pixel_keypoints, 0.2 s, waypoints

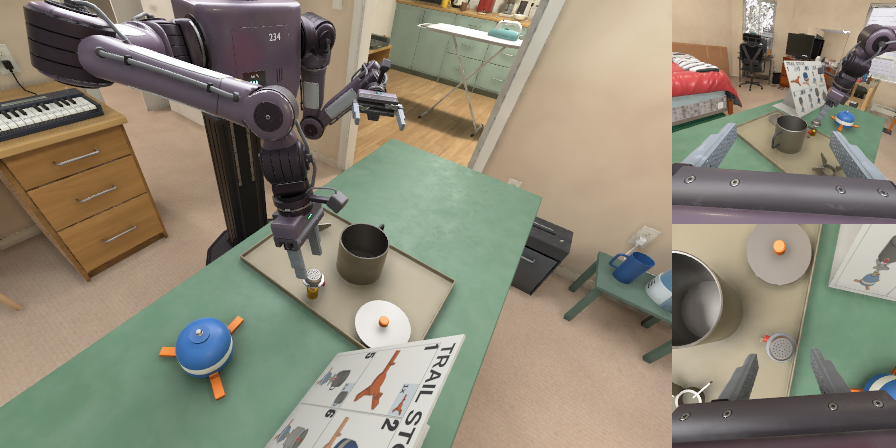R -53 72 597, 14 83 54, -35 55 -75, 61. L 115 -267 792, 1 77 -63, -99 -9 -12, 110. Base. Camera 575, 9 -73 -67

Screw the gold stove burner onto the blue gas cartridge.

R472481467479531492466575493 L538312500518342500566352500 B500500500
